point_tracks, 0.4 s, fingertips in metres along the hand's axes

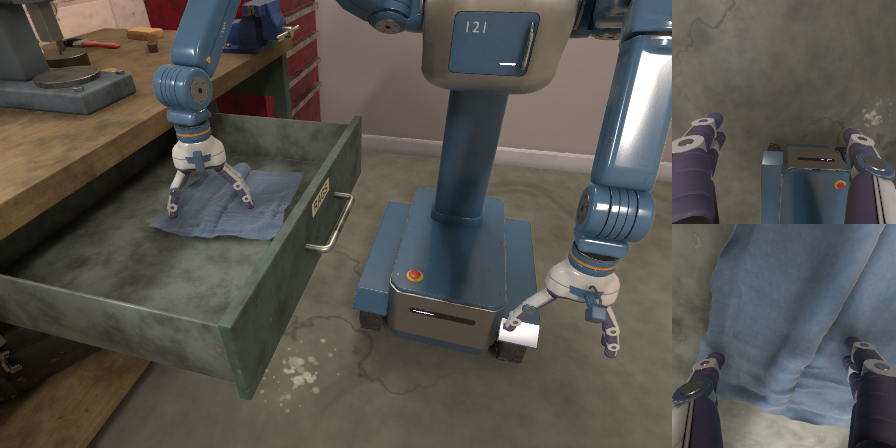R -250 -37 809, 2 81 59, 96 -18 21, 126, tips 0 -75 145, 12 74 147, -12 74 147. L 367 181 661, 1 83 55, -95 -16 25, 126, tips 0 75 145, 12 -74 147, -12 -74 147. Camera 1085, -3 -81 -59
0: (197.4, 149.7, 0.739)
1: (172.5, 210.5, 0.794)
2: (247.2, 198.5, 0.824)
3 thumb: (0.000, -0.075, 0.145)
4 index: (0.012, 0.074, 0.147)
5 middle: (-0.012, 0.074, 0.147)
10: (582.7, 277.6, 0.595)
11: (510.9, 323.1, 0.680)
12: (608.2, 343.4, 0.643)
13 thumb: (0.000, 0.075, 0.145)
14 index: (0.012, -0.074, 0.147)
15 middle: (-0.012, -0.074, 0.147)

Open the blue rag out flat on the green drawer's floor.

0: (193.9, 150.6, 0.738)
1: (169.3, 211.6, 0.793)
2: (244.1, 199.3, 0.824)
3 thumb: (0.000, -0.076, 0.145)
4 index: (0.012, 0.072, 0.147)
5 middle: (-0.012, 0.074, 0.146)
10: (582.4, 277.6, 0.595)
11: (510.8, 323.2, 0.680)
12: (608.2, 343.4, 0.643)
